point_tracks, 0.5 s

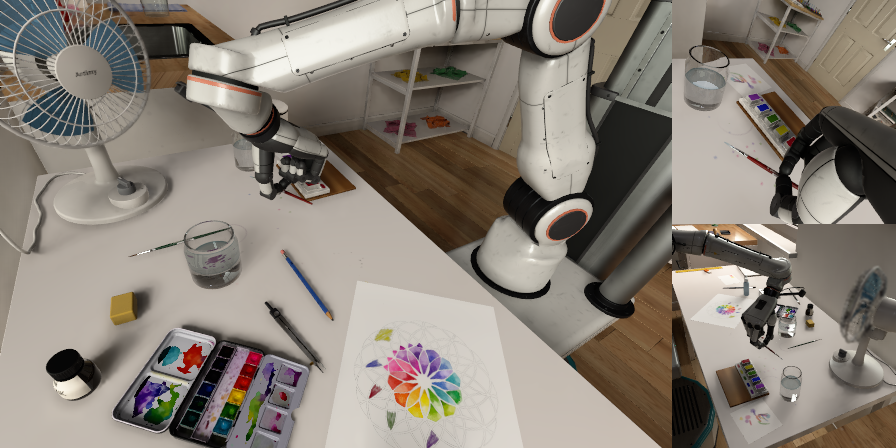R -110 -65 674, -14 73 67, 58 -49 65, 0, tips 24 56 155, 27 77 156, 9 64 89, -15 61 80, -31 57 75. Base. Camera 436, 7 -77 -63
0: (282.7, 138.1, 0.593)
1: (277.6, 193.4, 0.667)
2: (284.3, 189.1, 0.680)
3: (0.024, 0.056, 0.155)
4: (0.027, 0.077, 0.156)
5: (0.009, 0.064, 0.089)
6: (-0.015, 0.061, 0.080)
7: (-0.031, 0.057, 0.075)
base: (0.000, 0.000, 0.000)

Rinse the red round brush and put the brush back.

0: (279.9, 158.7, 0.617)
1: (271.8, 206.0, 0.697)
2: (279.4, 202.4, 0.709)
3: (0.026, 0.061, 0.152)
4: (0.028, 0.072, 0.153)
6: (-0.014, 0.061, 0.080)
7: (-0.031, 0.056, 0.075)
